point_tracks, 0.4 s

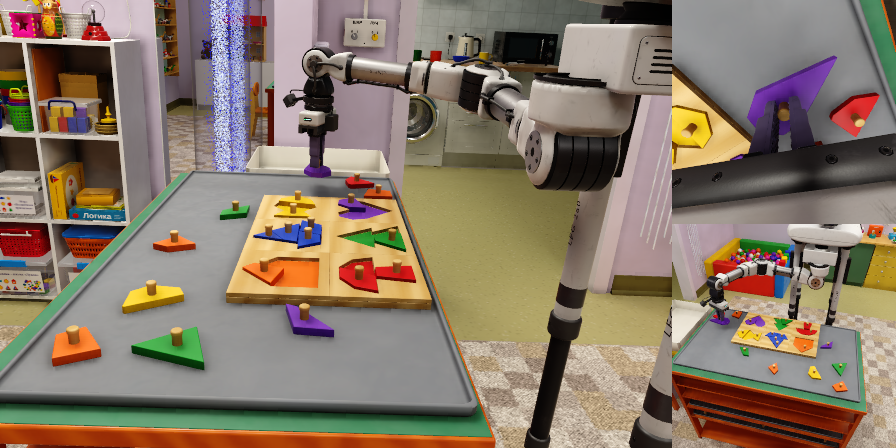R -45 -147 1307, -4 94 35, 38 -31 87, 13. Base. Camera 388, 4 -94 -34
0: (317.3, 109.0, 1.265)
1: (312.8, 161.9, 1.293)
2: (318.5, 158.9, 1.321)
base: (0.000, 0.000, 0.000)

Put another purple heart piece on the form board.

0: (334.4, 112.3, 1.191)
1: (328.8, 167.3, 1.226)
2: (336.0, 166.2, 1.238)
